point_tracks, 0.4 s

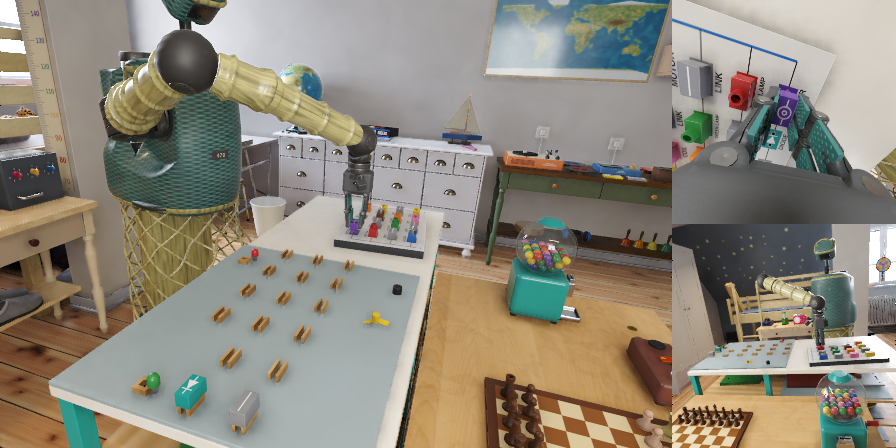R 57 -12 1152, -5 94 35, -97 -13 21, 22. Base. Camera 441, 5 -94 -34
0: (357.3, 179.1, 1.110)
1: (361.3, 219.8, 1.148)
2: (347.4, 218.0, 1.156)
base: (0.000, 0.000, 0.000)

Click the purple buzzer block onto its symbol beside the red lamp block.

0: (356.6, 189.1, 1.120)
1: (357.1, 228.7, 1.159)
2: (350.4, 227.8, 1.163)
